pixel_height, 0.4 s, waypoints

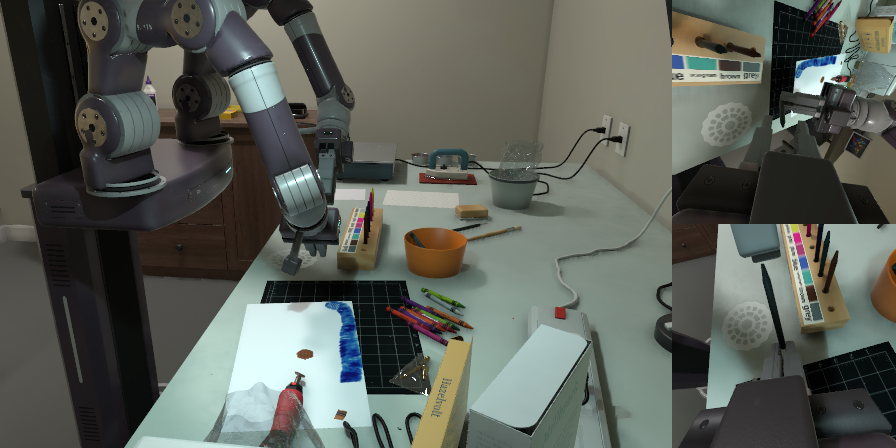R -36 379 920, 9 70 70, 99 1 -14, 7. L -23 301 1003, -9 70 -71, -9 -71 -70, 30. Base. Camera 442, 0 34 94, 100 1 0

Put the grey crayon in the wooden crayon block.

R317246064500500500499 L324198133500500500496 B500500500
